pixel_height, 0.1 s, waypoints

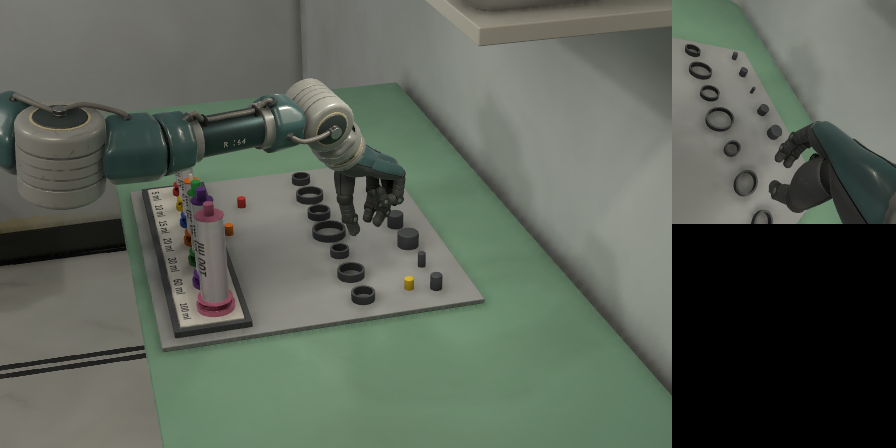R 24 706 1373, 0 100 1, 66 -1 75, 23, tips 15 28 124, 24 66 125, 7 66 125, -10 40 66, -22 40 59. Camera 805, -1 46 89, 100 2 0

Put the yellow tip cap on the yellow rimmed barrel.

R404249065499499500499t500500500i501501500m500500500r500500500l500500500
